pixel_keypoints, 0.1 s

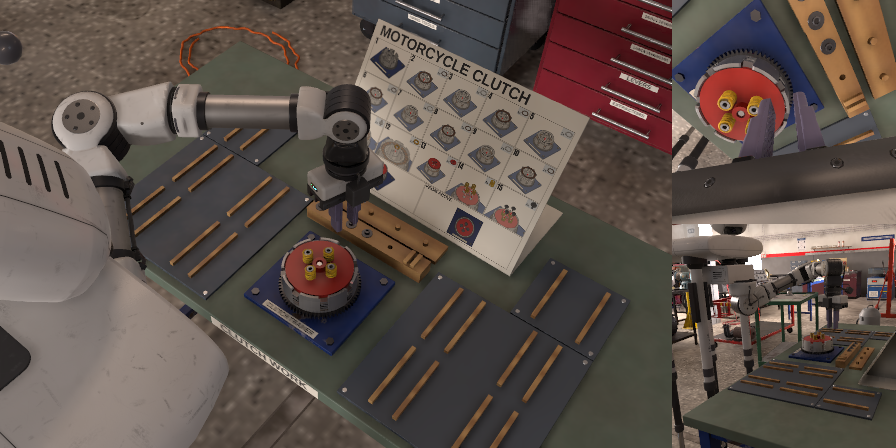R 14 -8 1201, -1 66 75, 84 -40 36, 20. Base. Camera 1026, 0 -65 -76

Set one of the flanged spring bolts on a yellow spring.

R520406521511494517525472523 B500500500
